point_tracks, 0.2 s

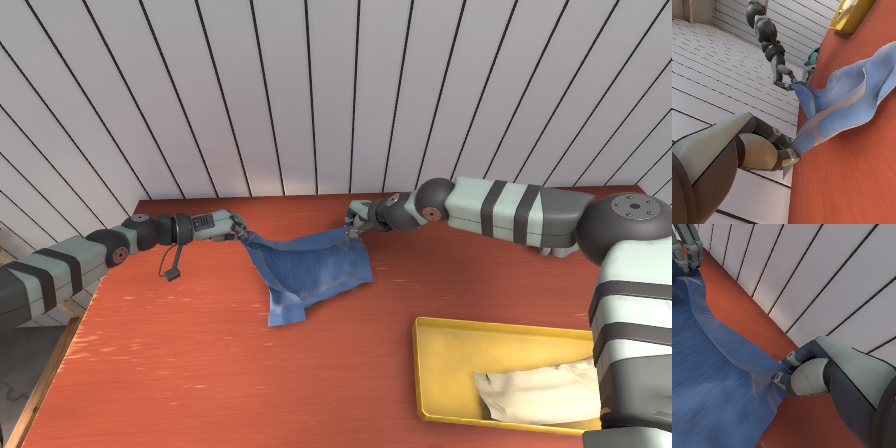R 33 17 740, -27 64 72, -29 -77 57, 0, tips 12 38 103, 19 43 106, 3 38 106, -11 38 102. L -217 26 743, 39 25 89, -85 47 24, 0, tips 14 -33 105, 18 -45 106, 3 -39 105, -11 -39 103. Base. Head -3 50. Camera 1530, 0 -64 -77
0: (367.4, 193.9, 0.653)
1: (350.7, 234.0, 0.734)
2: (347.9, 227.2, 0.746)
3: (0.012, 0.038, 0.103)
4: (0.019, 0.043, 0.106)
5: (0.003, 0.038, 0.106)
6: (-0.011, 0.038, 0.102)
10: (201.5, 221.0, 0.636)
11: (237.5, 236.1, 0.745)
12: (244.3, 232.2, 0.740)
13: (0.014, -0.033, 0.105)
14: (0.018, -0.045, 0.106)
15: (0.003, -0.039, 0.105)
16: (-0.011, -0.039, 0.103)
base: (0.000, 0.000, 0.000)
head: (-0.051, 0.872)

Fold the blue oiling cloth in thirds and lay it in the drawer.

0: (370.1, 186.7, 0.622)
1: (351.5, 229.2, 0.703)
2: (348.5, 222.1, 0.714)
3: (0.019, 0.071, 0.080)
4: (0.014, 0.018, 0.092)
5: (0.005, 0.026, 0.097)
10: (191.0, 220.0, 0.604)
11: (233.2, 231.8, 0.713)
12: (239.9, 228.2, 0.706)
13: (0.020, -0.076, 0.077)
14: (0.015, -0.017, 0.090)
15: (0.005, -0.028, 0.097)
16: (-0.011, -0.039, 0.102)
